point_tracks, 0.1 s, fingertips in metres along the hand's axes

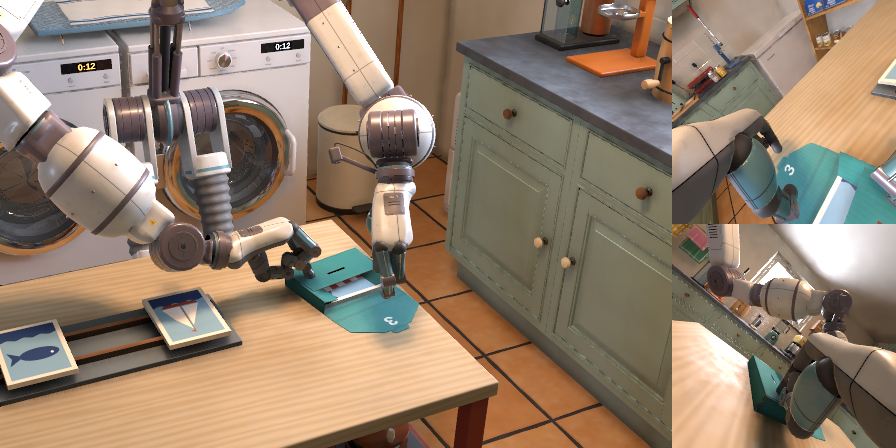R -52 88 1736, 62 62 48, 71 -70 -1, 0, tips 30 55 100, 26 60 154, 8 54 93. L 81 97 1662, -4 85 53, -12 -53 84, 37, tips 23 -19 144, 23 -97 144, 9 -54 93. Base. Camera 937, 4 -88 -47
0: (262.0, 230.9, 1.678)
1: (301.8, 276.0, 1.736)
2: (309.7, 268.2, 1.736)
3 thumb: (0.030, 0.055, 0.100)
4 index: (0.026, 0.060, 0.154)
5 middle: (0.008, 0.054, 0.093)
10: (386.7, 220.0, 1.598)
11: (379.5, 269.8, 1.686)
12: (384.7, 289.0, 1.638)
13 thumb: (0.023, -0.019, 0.144)
14 index: (0.023, -0.097, 0.144)
15 middle: (0.009, -0.054, 0.093)
base: (0.000, 0.000, 0.000)

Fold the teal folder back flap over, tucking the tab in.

0: (262.1, 232.9, 1.680)
1: (301.7, 278.1, 1.739)
2: (309.6, 270.4, 1.738)
3 thumb: (0.030, 0.055, 0.099)
4 index: (0.027, 0.055, 0.152)
10: (400.1, 219.5, 1.606)
11: (391.8, 267.8, 1.695)
12: (397.0, 287.5, 1.649)
13 thumb: (0.023, -0.019, 0.142)
14 index: (0.023, -0.097, 0.142)
